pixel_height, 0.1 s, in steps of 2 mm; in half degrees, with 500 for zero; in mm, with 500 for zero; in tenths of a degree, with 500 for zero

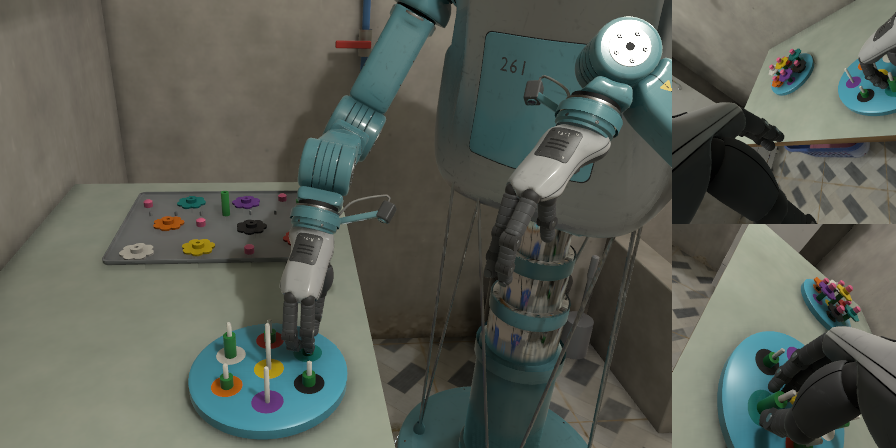R -26 462 602, -1 100 0, -32 0 -95, 18, tips 15 30 124, 23 62 126, 7 62 126. L 214 299 548, 0 100 0, 69 0 72, 96, tips 15 12 123, 21 -106 124, 4 -106 125. Base. Camera 1290, 1 44 90, 100 -2 0

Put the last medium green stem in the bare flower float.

R307334414500500500508t500497499i500505499m500506499 B500500500
